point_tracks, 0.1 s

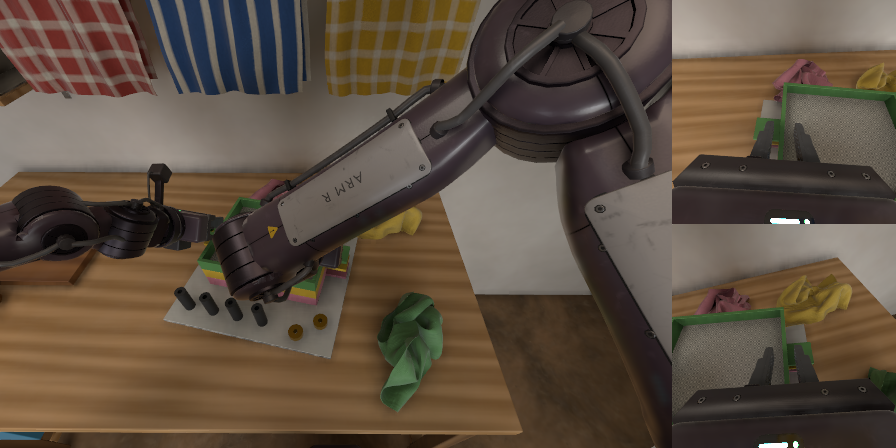R -29 30 587, 16 -8 98, 98 16 -15, 28. L -266 -8 622, 16 -8 98, 98 16 -14, 28. Base. Head 0 47. Camera 596, 0 -68 -73
0: (304.3, 247.7, 0.469)
1: (308.8, 236.0, 0.591)
2: (332.1, 240.0, 0.583)
10: (168.5, 223.9, 0.504)
11: (219.4, 221.2, 0.619)
12: (198.8, 217.7, 0.626)
base: (0.000, 0.000, 0.000)
head: (-0.001, 0.820)

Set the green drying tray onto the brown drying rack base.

0: (305.1, 248.2, 0.472)
1: (309.3, 236.5, 0.593)
2: (332.6, 240.5, 0.586)
10: (169.5, 224.7, 0.507)
11: (220.0, 221.9, 0.622)
12: (199.4, 218.3, 0.629)
